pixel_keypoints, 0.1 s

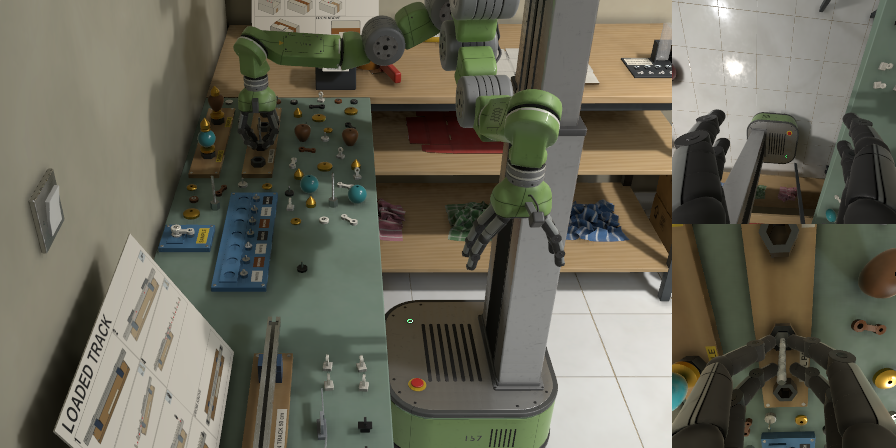R -192 -211 2070, 1 82 57, 100 0 -2, 11, tips 18 -16 147, 18 11 147, -18 14 147, -18 -14 147. L 298 52 1372, 0 83 56, -100 4 -5, 126, tips 18 74 147, 18 -74 147, -18 -74 147, -18 74 147. Base. Camera 1016, -1 -83 -56

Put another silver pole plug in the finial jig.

R420307500416372499431372499t500497501i500501500m500501500r500499500 L683453500 B500500500
